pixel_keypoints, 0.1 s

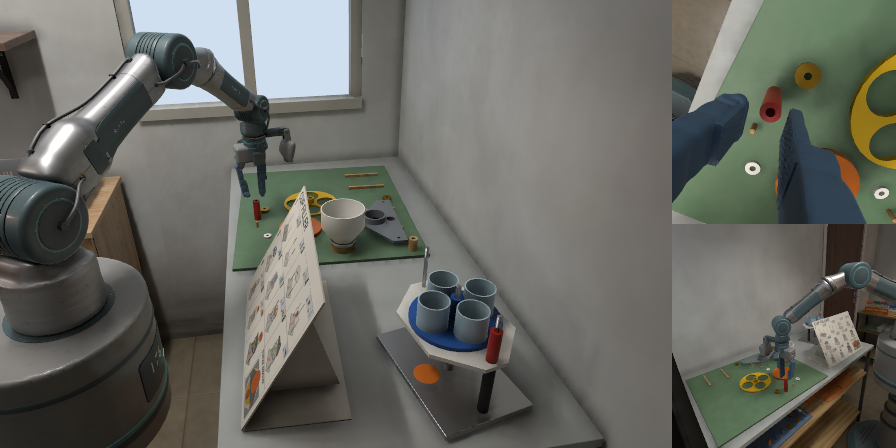R -225 -96 1473, 1 87 49, 93 -19 32, 30. Base. Camera 733, -1 -87 -49

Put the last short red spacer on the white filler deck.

R421406509 B500500500
